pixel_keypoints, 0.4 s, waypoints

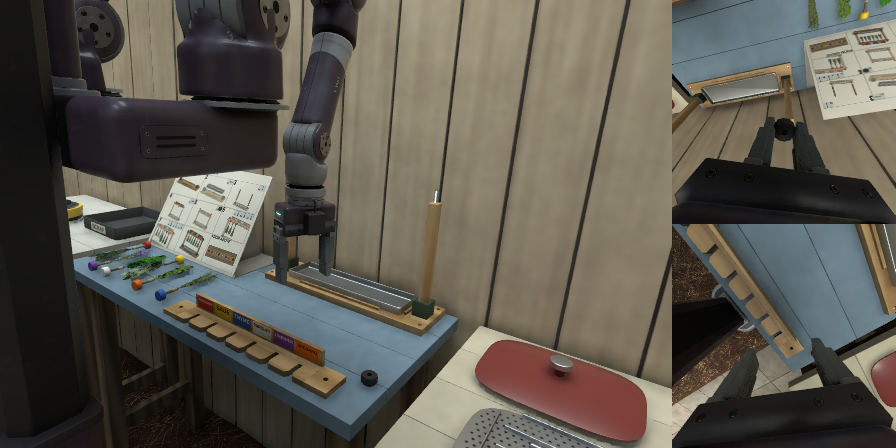R -57 83 741, -4 97 25, 86 -9 50, 74. L -175 -215 1010, 17 86 48, -53 -33 78, 28. Base. Camera 1277, 5 -96 -26

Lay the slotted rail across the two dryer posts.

R408542600389642582425617611 L414288498423363494430367502 B500500500
